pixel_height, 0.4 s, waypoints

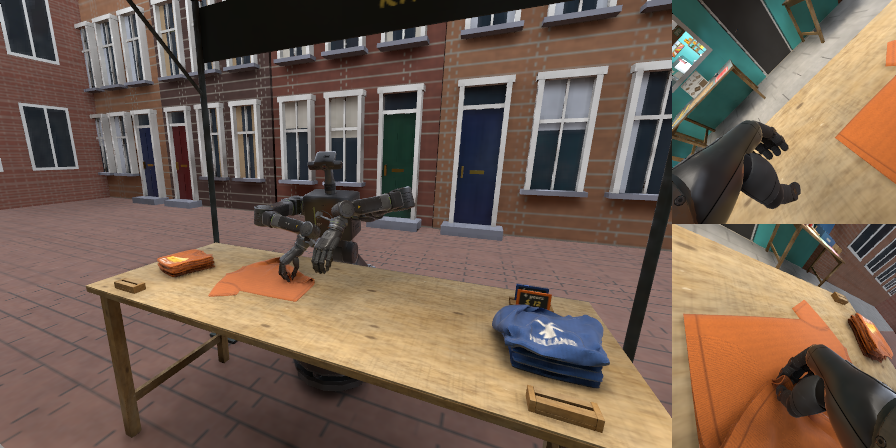R -196 524 1242, 5 100 2, -94 5 -34, 0, tips 16 45 121, 22 59 125, 4 58 123, -12 56 121, -28 58 109. L -46 402 1059, 0 100 0, 57 0 82, 49, tips 15 -15 124, 21 -79 125, 4 -79 125, -12 -80 121, -28 -82 109. Base. Camera 545, 0 22 98, 100 0 0

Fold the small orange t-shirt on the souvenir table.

R290277024500499500500t502513494i499486495m500497500r500498500l500498500 L322266143500500500501t500500500i500500500m500500500r500500500l500500500 B500500500
